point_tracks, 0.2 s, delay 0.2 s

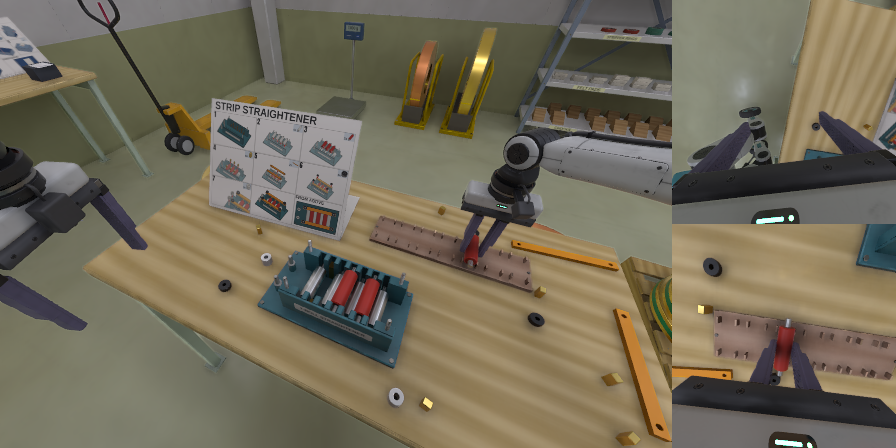R 325 57 613, 0 70 71, -92 -28 28, 28. L -348 83 393, 0 70 72, 9 -71 69, 128. Base. Camera 518, 0 -70 -72
0: (493.7, 209.8, 0.527)
1: (482.3, 250.2, 0.606)
2: (461.0, 244.0, 0.619)
10: (43.3, 222.2, 0.307)
11: (137.4, 240.3, 0.445)
12: (67.8, 325.0, 0.342)
base: (0.000, 0.000, 0.000)

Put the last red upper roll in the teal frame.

0: (491.9, 185.3, 0.468)
1: (472.6, 231.6, 0.551)
2: (462.6, 228.8, 0.556)
10: (42.7, 222.4, 0.307)
11: (137.1, 240.4, 0.444)
12: (67.4, 325.2, 0.342)
